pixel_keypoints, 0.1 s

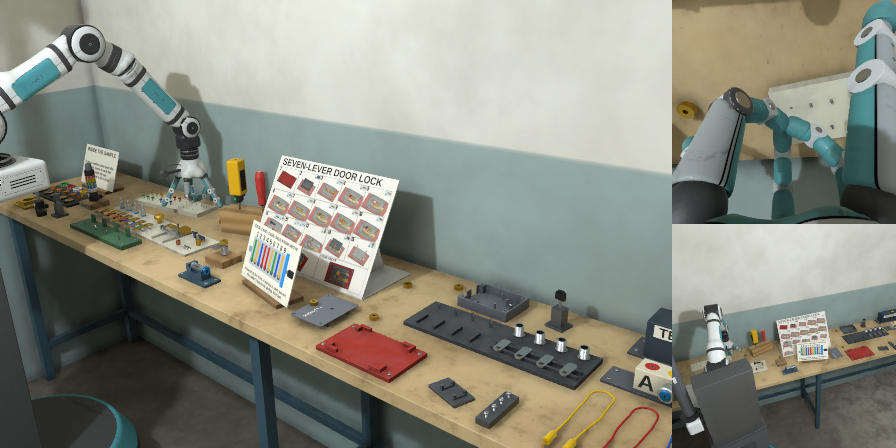R -463 -74 2259, 5 94 35, 21 -35 91, 0, tips 0 -6 132, 97 -31 142, 7 4 132, -6 5 132, -99 -32 141. Base. Camera 750, -5 -94 -35

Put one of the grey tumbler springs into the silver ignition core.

R351404481356459481358456482t500508493i503499498m491495493r507493492l500500500 B500500500
